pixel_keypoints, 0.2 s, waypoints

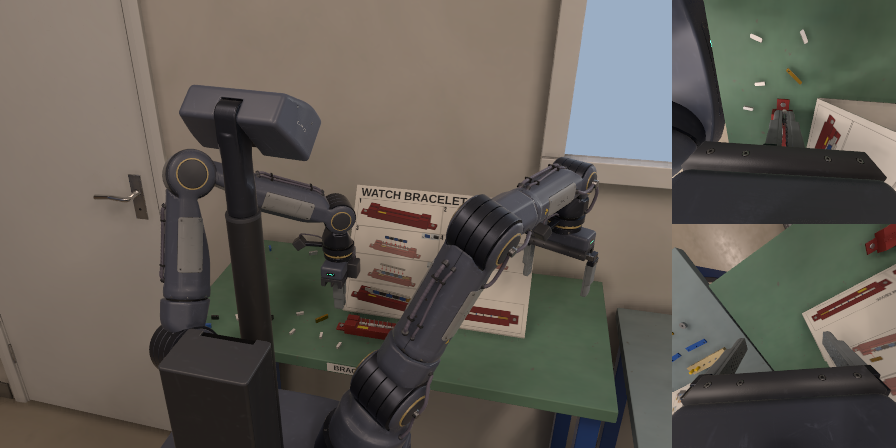R 444 111 1270, 3 88 47, -75 -29 59, 110. L 9 175 1416, 3 88 47, 31 -45 84, 5. Base. Camera 887, -3 -88 -47

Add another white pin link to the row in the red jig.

R725503500749597500687565500 L525552488527616487524623491 B500500500
